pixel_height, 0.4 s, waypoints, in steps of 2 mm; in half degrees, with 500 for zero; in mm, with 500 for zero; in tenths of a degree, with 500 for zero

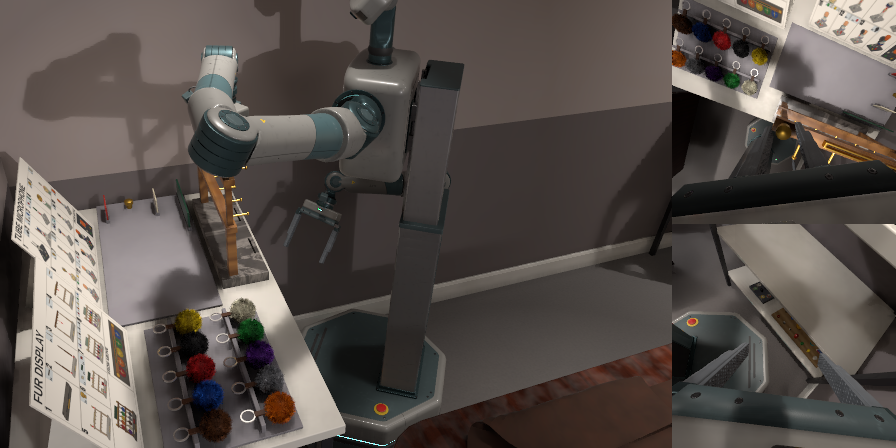R -51 1187 1649, -36 80 -47, -89 -14 44, 128. L -236 690 1302, 0 100 0, -78 0 62, 42. Base. Camera 1828, 3 54 84, 100 -5 0

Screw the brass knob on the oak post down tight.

R303250321500500500500 L225165569500378500500 B500500500
